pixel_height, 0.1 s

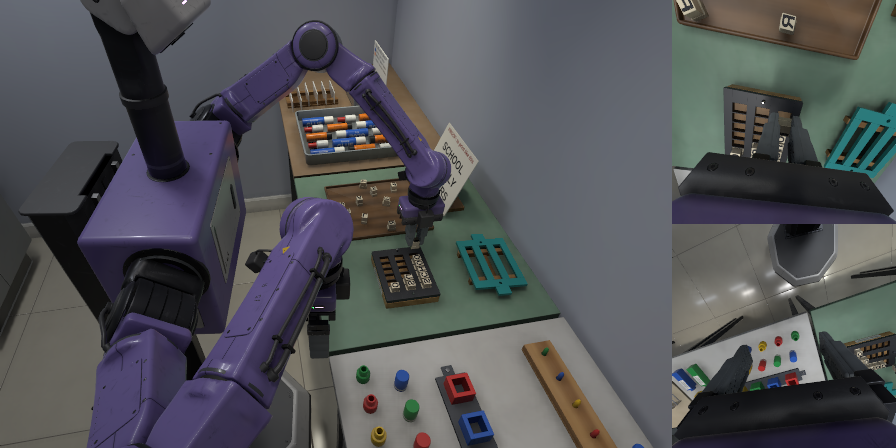R -22 583 388, 0 100 0, -3 0 100, 94. L 200 735 731, 0 100 0, 98 0 18, 17. Base. Camera 819, 1 69 73, 100 -1 0

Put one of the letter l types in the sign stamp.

R318321236 L415241075500502500494 B500500500
